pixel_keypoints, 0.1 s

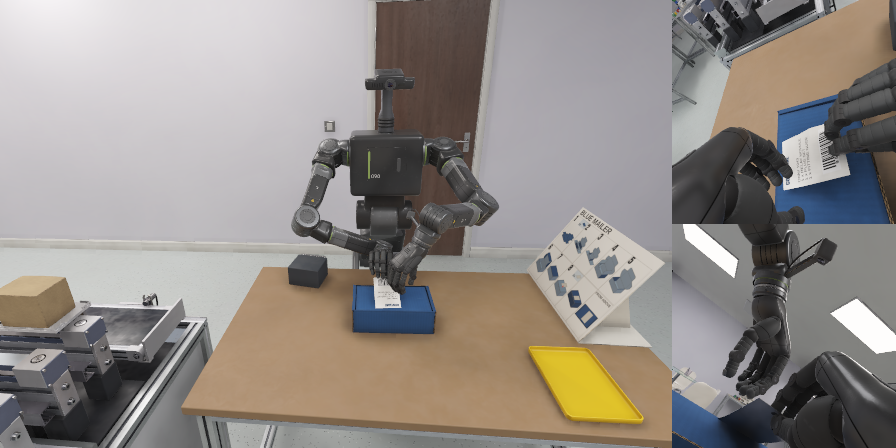R 161 168 1173, -8 72 -69, -6 -70 -72, 0, tips 14 41 124, 21 53 125, 4 54 125, -12 52 121, -28 51 109. L 203 179 1105, 14 88 46, 92 -28 27, 30, tips 15 -24 124, 21 -69 125, 4 -69 126, -13 -70 122, -27 -72 109. Base. Camera 727, -3 -93 -37

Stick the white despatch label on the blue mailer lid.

R549537507549583507549577508t499505498i500496498m500498499r499499500l500500500 L556541505568586506550596503t500500500m500500500r500501500l500501500 B500500500
